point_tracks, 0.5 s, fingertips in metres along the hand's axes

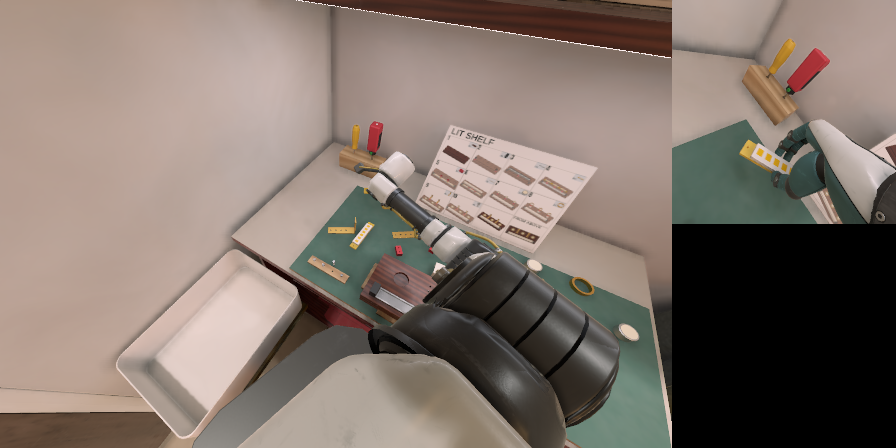R 165 -127 866, 1 55 83, 13 -83 55, 20, tips 15 29 124, 24 63 126, 6 64 125, -10 42 56, -22 42 51. Base. Head -38 52. Camera 711, 0 -61 -79
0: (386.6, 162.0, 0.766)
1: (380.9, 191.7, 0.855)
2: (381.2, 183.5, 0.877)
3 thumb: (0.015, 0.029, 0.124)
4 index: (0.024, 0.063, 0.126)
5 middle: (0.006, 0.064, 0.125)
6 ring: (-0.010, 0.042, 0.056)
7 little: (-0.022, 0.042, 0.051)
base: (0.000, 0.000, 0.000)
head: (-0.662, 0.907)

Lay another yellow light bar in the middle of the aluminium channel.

0: (388.1, 154.2, 0.743)
1: (382.1, 184.1, 0.836)
2: (382.3, 179.0, 0.850)
3 thumb: (0.016, 0.041, 0.122)
4 index: (0.023, 0.056, 0.124)
5 middle: (0.006, 0.059, 0.123)
head: (-0.660, 0.907)
